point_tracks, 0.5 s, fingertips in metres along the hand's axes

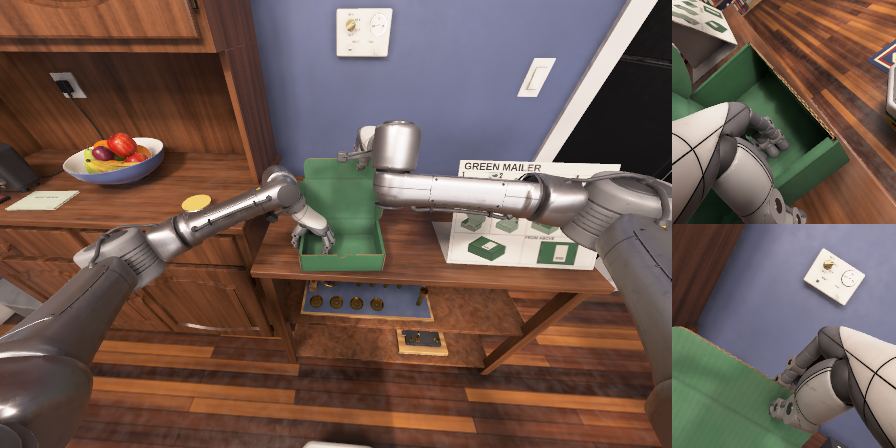R 62 -161 626, -11 35 93, -1 -94 35, 0, tips 17 41 134, 25 56 136, 7 56 135, -11 56 132. L -80 75 729, -20 73 66, -98 -19 -8, 70, tips 12 -8 134, 24 -95 136, 7 -94 136, -11 -95 131. Base. Camera 1367, 0 -75 -66
0: (369.6, 129.6, 0.515)
1: (358.7, 165.3, 0.623)
2: (358.4, 158.9, 0.630)
3 thumb: (0.017, 0.041, 0.134)
4 index: (0.025, 0.056, 0.136)
5 middle: (0.007, 0.056, 0.135)
6 ring: (-0.011, 0.056, 0.132)
10: (314.7, 218.5, 0.650)
11: (294.7, 244.6, 0.725)
12: (323.5, 250.0, 0.732)
13 thumb: (0.012, -0.008, 0.134)
14 index: (0.024, -0.095, 0.136)
15 middle: (0.007, -0.094, 0.136)
16 ring: (-0.011, -0.095, 0.131)
base: (0.000, 0.000, 0.000)

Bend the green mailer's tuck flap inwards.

0: (369.3, 154.8, 0.523)
1: (358.2, 173.5, 0.641)
2: (358.1, 166.3, 0.642)
3 thumb: (0.018, 0.052, 0.130)
4 index: (0.023, 0.049, 0.132)
5 middle: (0.006, 0.053, 0.133)
6 ring: (-0.012, 0.053, 0.131)
10: (316.0, 223.4, 0.662)
11: (293.6, 247.7, 0.735)
12: (323.6, 254.0, 0.746)
13 thumb: (0.011, -0.008, 0.134)
14 index: (0.022, -0.105, 0.135)
15 middle: (0.007, -0.095, 0.136)
16 ring: (-0.011, -0.094, 0.131)
